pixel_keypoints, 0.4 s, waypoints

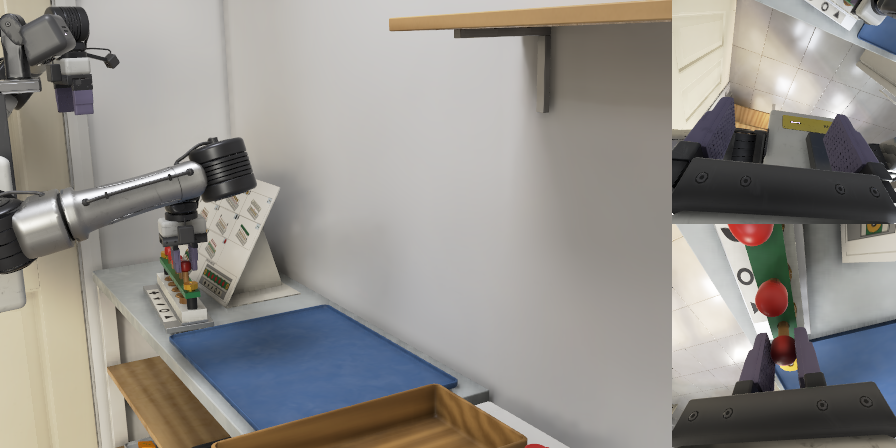R -327 88 1762, 3 97 23, 93 -11 35, 24. L -557 -249 1734, 3 97 22, 60 16 -78, 94. Base. Camera 596, -3 -97 -22

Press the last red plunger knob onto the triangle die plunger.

R345485501346567503354565498 L234240500
